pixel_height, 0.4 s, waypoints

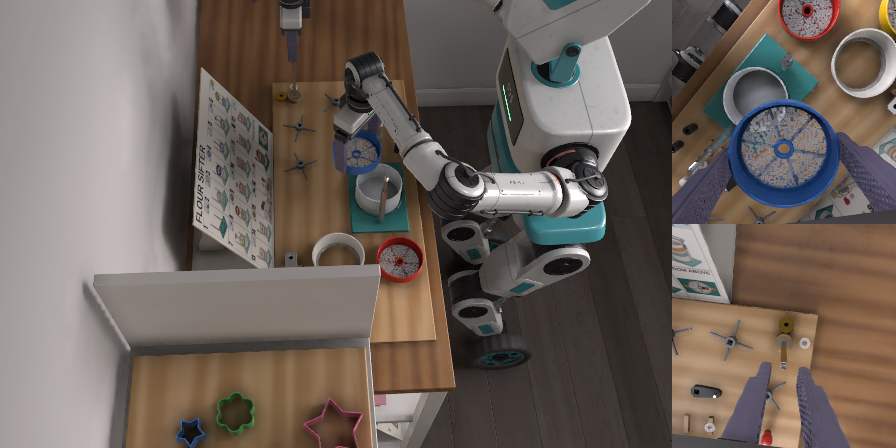R -75 1374 1294, 0 100 0, -2 0 100, 28. L 78 1345 975, -1 100 0, -60 -1 -80, 108. Base. Camera 1569, 2 86 50, 100 -2 0

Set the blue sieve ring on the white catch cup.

R292050195 L382137263500500499490 B500500500
